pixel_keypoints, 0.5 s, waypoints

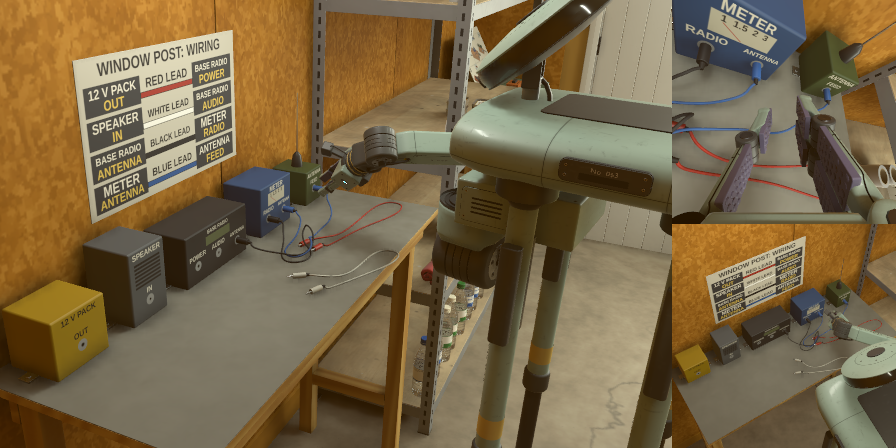R -21 -93 1647, -46 28 84, 39 -79 48, 24. Base. Camera 1531, 3 -92 -39

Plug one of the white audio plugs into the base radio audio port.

R509420431488493404487477415 B500500500
